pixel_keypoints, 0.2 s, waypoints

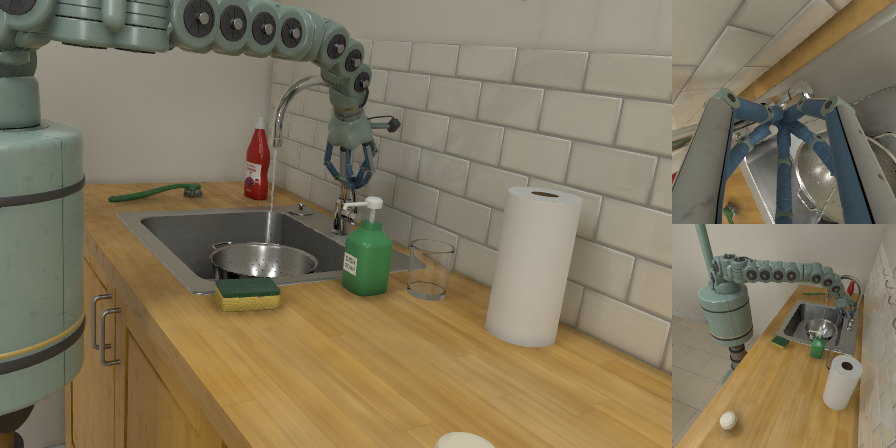R 38 -90 1407, 7 66 75, -83 45 -32, 3, tips 0 -11 190, 6 -2 190, 3 4 189, -4 6 190, -12 -4 191. Camera 571, 10 -96 -25

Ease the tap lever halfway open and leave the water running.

R511377498526429503500449493t500531483i457514472m475466474r525465475l546515471
